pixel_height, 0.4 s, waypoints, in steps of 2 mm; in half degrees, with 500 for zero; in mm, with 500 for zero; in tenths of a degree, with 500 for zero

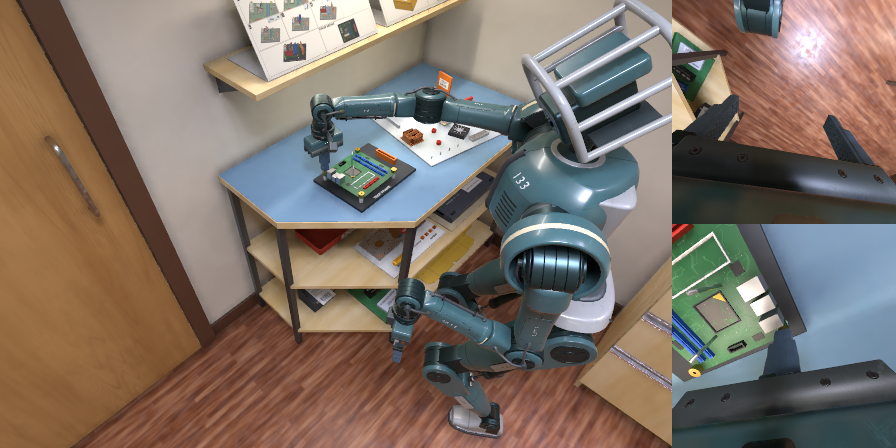R -48 833 1023, 0 100 0, -83 0 -55, 0. L 158 1027 541, 0 100 0, -31 0 -95, 110. Base. Camera 1697, -1 73 68, 100 2 0

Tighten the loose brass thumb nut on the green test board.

R324167429500534500500
